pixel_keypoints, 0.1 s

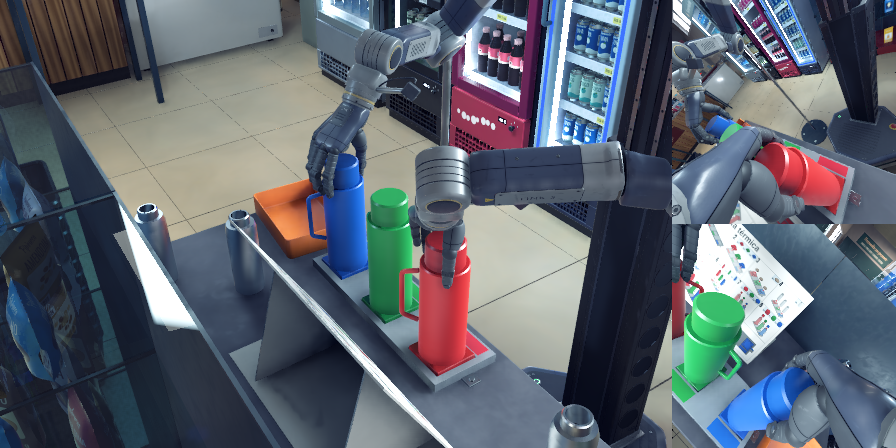R 16 -79 1269, 6 83 56, -72 42 -55, 68, tips 12 7 124, 21 90 125, 4 91 125, -13 85 122, -27 86 109. L 166 59 1049, 5 84 54, -9 55 -83, 67, tips 16 -7 125, 22 -90 125, 4 -90 125, -13 -82 121, -28 -85 109. Base. Camera 844, -6 -83 -55

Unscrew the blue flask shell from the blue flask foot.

R504346501513420504500450498t504554483i499469496m500481497r501493500l500500500 L611455500619576509597538494t507446482i498533496m501519497r500500501l500500500
